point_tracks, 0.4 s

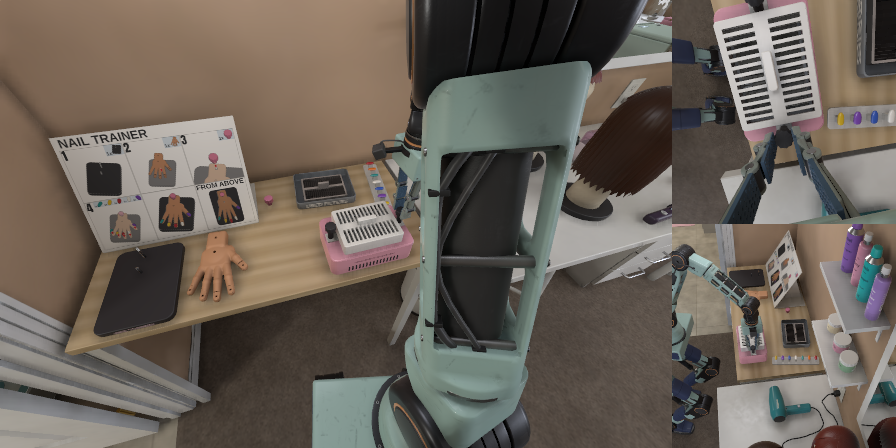R 168 -43 669, 0 67 75, -34 -70 63, 25. Base. Camera 599, 0 -66 -75
0: (411.9, 166.7, 0.580)
1: (406.1, 211.9, 0.655)
2: (397.1, 200.1, 0.683)
base: (0.000, 0.000, 0.000)

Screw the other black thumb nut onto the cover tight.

0: (411.2, 167.0, 0.581)
1: (397.5, 211.0, 0.659)
2: (404.4, 201.5, 0.681)
